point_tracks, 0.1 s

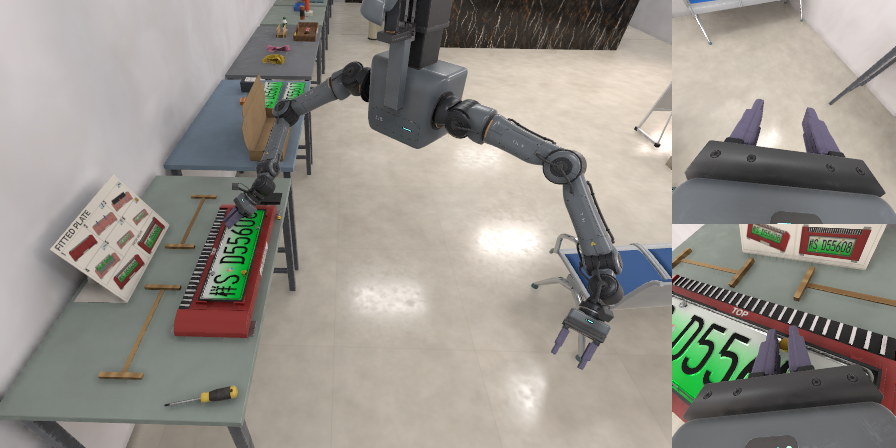R -434 -7 1532, -71 70 6, -51 -57 65, 17. L 617 353 1008, -51 86 -6, -76 -43 48, 56. Base. Camera 1100, 1 -76 -66
0: (248.1, 200.2, 1.525)
1: (228.9, 223.8, 1.520)
2: (226.0, 218.7, 1.544)
10: (588.9, 316.8, 1.015)
11: (552.5, 347.7, 1.027)
12: (582.7, 364.8, 0.990)
base: (0.000, 0.000, 0.000)

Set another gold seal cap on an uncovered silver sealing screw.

0: (248.2, 200.6, 1.526)
1: (228.3, 223.0, 1.527)
2: (226.7, 220.2, 1.540)
10: (588.9, 316.8, 1.015)
11: (552.4, 347.7, 1.027)
12: (582.7, 364.8, 0.990)
